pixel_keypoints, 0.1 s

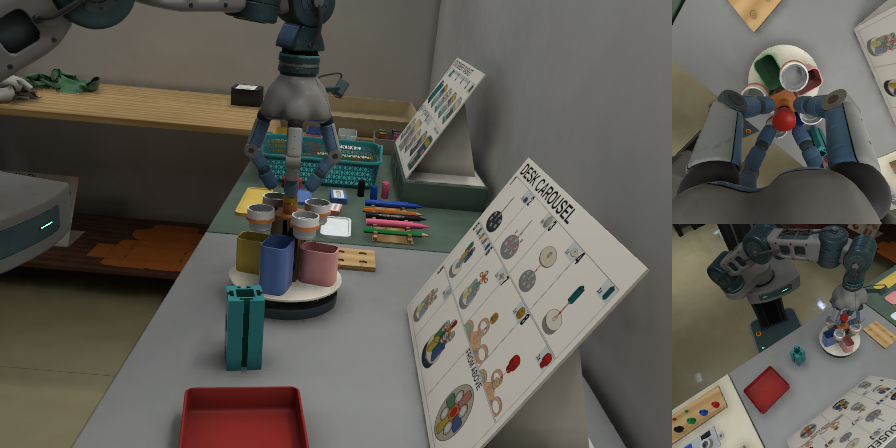R -68 -67 1008, -8 94 33, 5 33 -94, 40, tips 0 -29 158, 30 0 157, 0 30 158, -30 0 158. Camera 470, 8 -94 -33

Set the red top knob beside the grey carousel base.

R460315500464427496446438505t500502500i498500500m500498500r502500500
